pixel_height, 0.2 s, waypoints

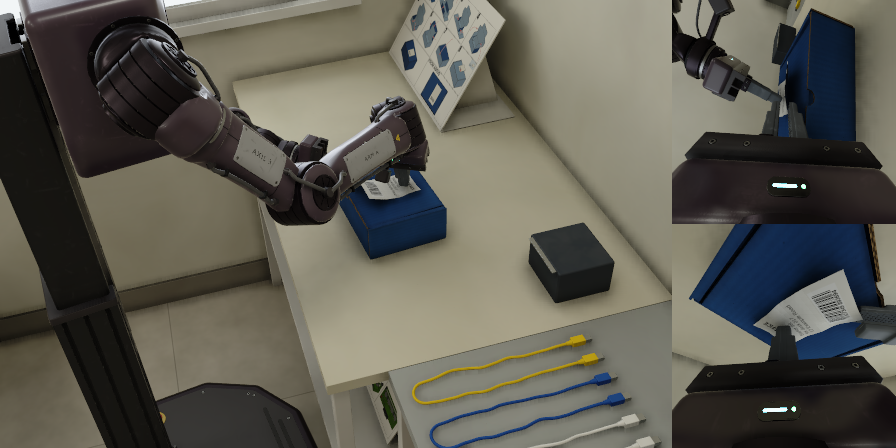R 61 1004 1322, 10 94 33, -96 0 28, 0. L -40 999 1331, 92 19 -34, -23 97 -9, 12. Base. Camera 1099, -5 64 76, 100 8 0

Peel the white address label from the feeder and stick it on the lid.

R402182087499500501500 L350175102 B500500500
